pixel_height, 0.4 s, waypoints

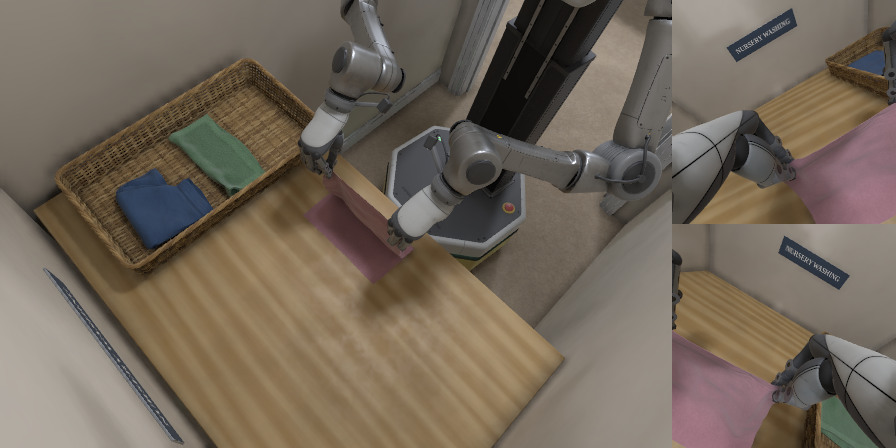R 30 919 606, 10 99 -10, -72 0 -70, 0, tips 17 42 136, 27 54 136, 6 51 135, -11 51 132. L 174 919 459, -10 99 10, 72 0 69, 0, tips 17 -40 136, 24 -54 136, 6 -52 136, -11 -51 131. Base. Camera 1089, 5 89 46, 100 -6 0

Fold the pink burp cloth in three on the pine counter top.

R321175157500500500501t503522492i495487495m500495497 L390238157500500500500t503478492i498512495m500507496r500499500 B500500500
